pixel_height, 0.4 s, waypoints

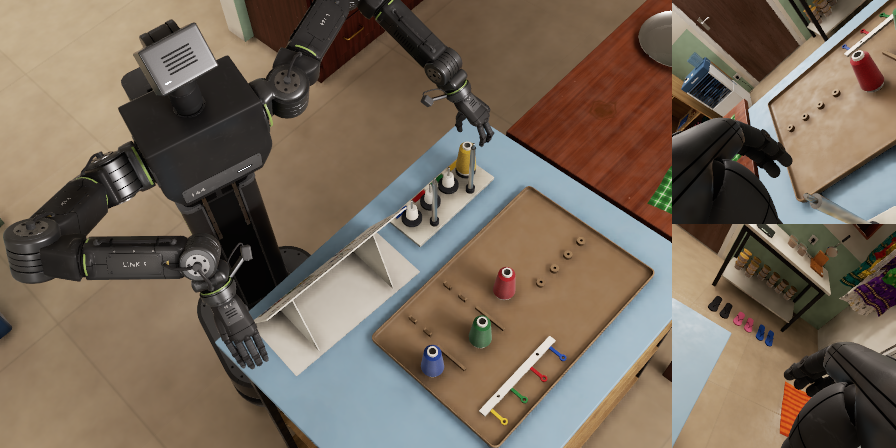R -298 1293 573, 0 100 0, 49 0 -87, 81, tips 13 -10 103, 18 89 104, 3 90 105, -11 90 102, -24 88 86. L 179 1513 1192, 0 100 0, -77 0 63, 56, tips 13 -5 105, 20 -74 106, 5 -73 105, -8 -34 55, -17 -33 50. Base. Camera 1763, -9 84 53, 99 11 0

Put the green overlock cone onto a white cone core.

R250337470 L475193222499505500500t500500500i500500500m500500500r500500500l499500499 B500500500
